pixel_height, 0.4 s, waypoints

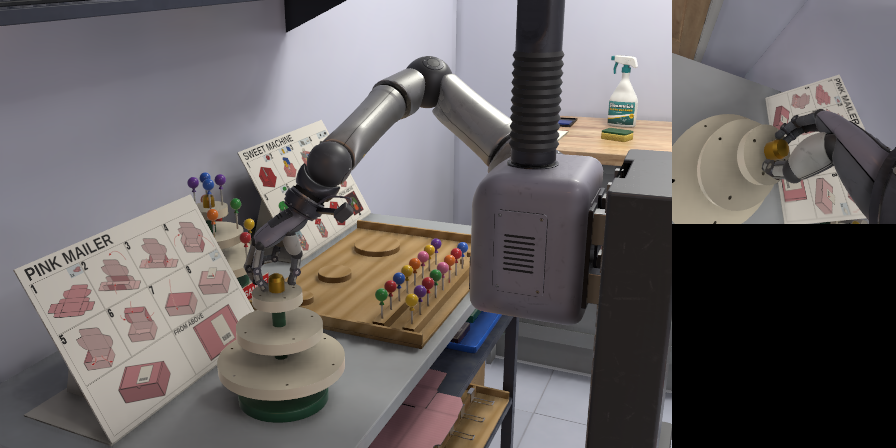R -109 465 1098, 1 100 1, -96 1 -27, 32, tips 12 17 104, 20 61 105, 5 61 105, -8 34 55. Base. Camera 676, -1 32 95, 100 3 0

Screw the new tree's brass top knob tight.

R275280211500440501500t500499500i500500500m500501500r500500500
